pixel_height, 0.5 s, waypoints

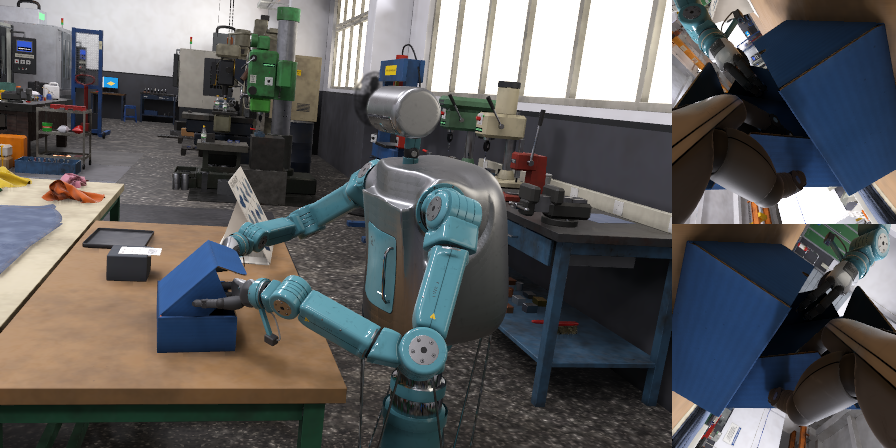R -318 461 1546, -89 20 -41, 42 -3 -91, 0, tips 14 42 121, 17 53 123, 5 55 123. L -253 463 1320, -97 20 -11, 12 3 -99, 14, tips 16 -33 123, 26 -61 125, 5 -62 124. Base. Camera 577, 2 20 98, 100 -9 0

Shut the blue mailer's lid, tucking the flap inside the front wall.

R190268115500500500500t504520491i502484492m500496498 L222299115500500500505t499503501i495497501m499497501 B500500500
